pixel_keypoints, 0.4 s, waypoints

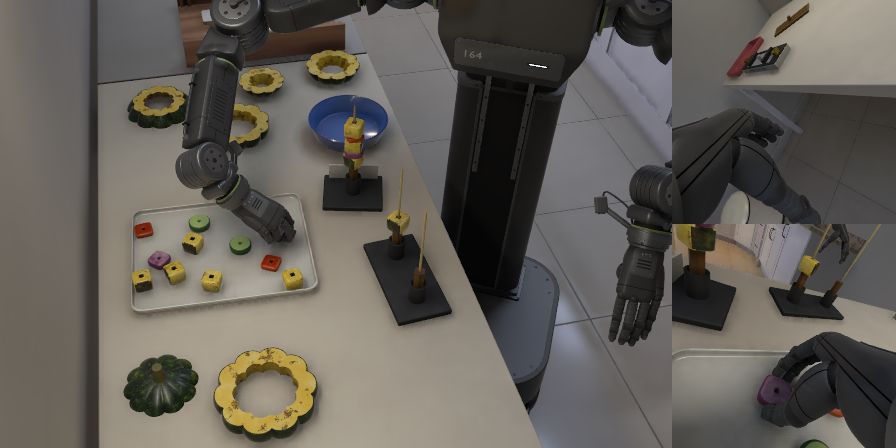R -108 12 1468, 13 51 85, 90 31 -32, 30, tips 12 16 105, 21 58 107, 6 59 106, -8 33 55, -18 33 50. L 437 137 1245, 0 72 70, 31 -66 68, 81, tips 13 10 103, 18 -89 104, 3 -90 105, -11 -90 102, -24 -88 86. Base. Camera 1850, 0 -72 -70

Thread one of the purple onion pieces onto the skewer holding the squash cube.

R428444489434494488450503492t502523494i498490496m499492496r500500497l501501497 L799551500781595500776667500 B500500500
